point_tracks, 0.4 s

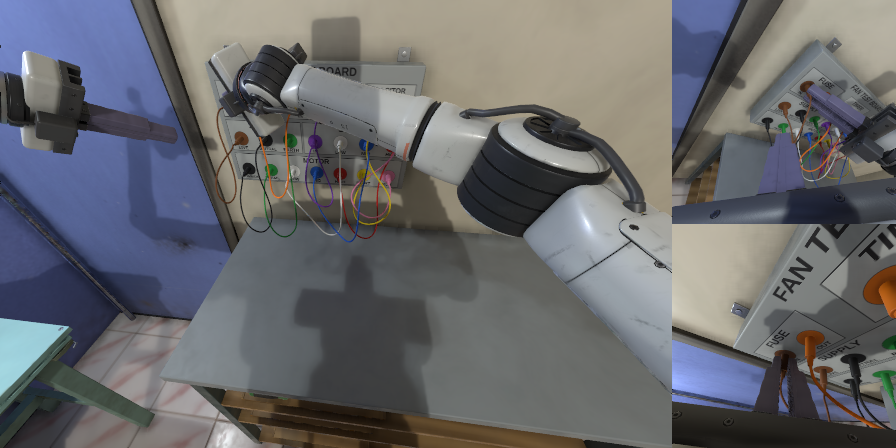R -224 -254 519, -56 -27 78, 42 72 55, 10. L -311 -166 453, 57 -5 82, 70 -49 -52, 0. Base. Head 0 40. Camera 502, 0 -77 -64
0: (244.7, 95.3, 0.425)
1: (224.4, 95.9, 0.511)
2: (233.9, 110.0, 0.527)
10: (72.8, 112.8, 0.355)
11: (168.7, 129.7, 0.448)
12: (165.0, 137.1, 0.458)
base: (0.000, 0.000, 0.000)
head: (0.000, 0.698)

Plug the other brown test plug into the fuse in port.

0: (244.4, 95.4, 0.422)
1: (221.8, 92.6, 0.504)
2: (236.1, 113.9, 0.528)
10: (72.3, 112.4, 0.354)
11: (168.5, 129.5, 0.447)
12: (164.8, 136.9, 0.457)
